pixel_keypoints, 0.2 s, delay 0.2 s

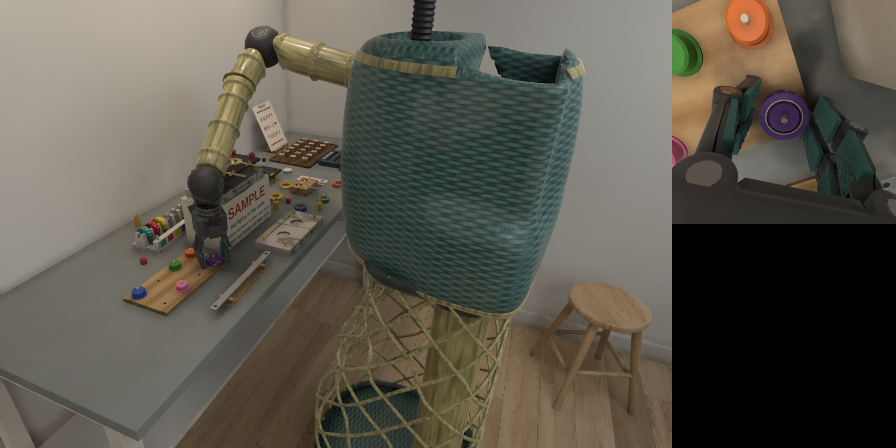R -342 90 1250, -7 83 56, 86 -23 46, 54. Base. Camera 1575, 2 -87 -49

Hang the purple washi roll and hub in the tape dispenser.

R378501480364549497390538497 B500500500
